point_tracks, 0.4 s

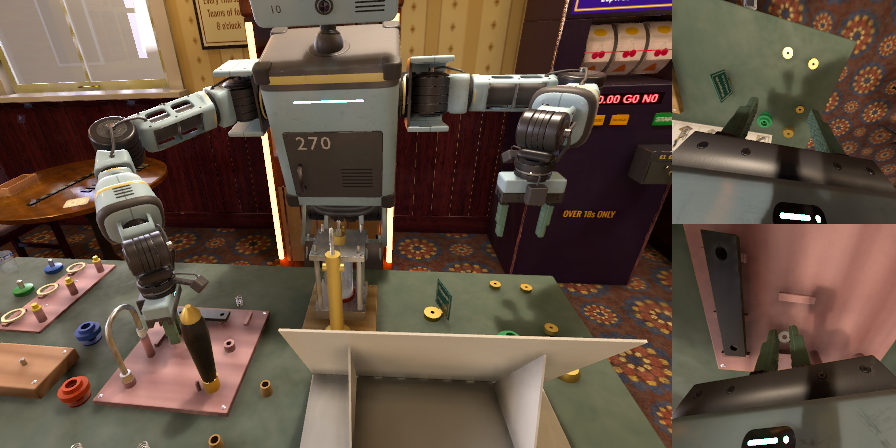R -347 239 780, 5 88 47, 22 45 -87, 16. L 384 12 753, 5 88 47, 99 2 -13, 70. Base. Camera 1346, -5 -88 -47
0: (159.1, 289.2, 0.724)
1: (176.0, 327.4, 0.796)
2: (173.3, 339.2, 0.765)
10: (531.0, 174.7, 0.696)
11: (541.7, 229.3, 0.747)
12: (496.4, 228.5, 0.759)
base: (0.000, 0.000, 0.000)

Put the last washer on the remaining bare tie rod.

0: (155.0, 275.1, 0.708)
1: (171.9, 318.0, 0.773)
2: (170.3, 324.5, 0.756)
10: (531.0, 174.7, 0.696)
11: (541.7, 229.3, 0.747)
12: (496.4, 228.6, 0.758)
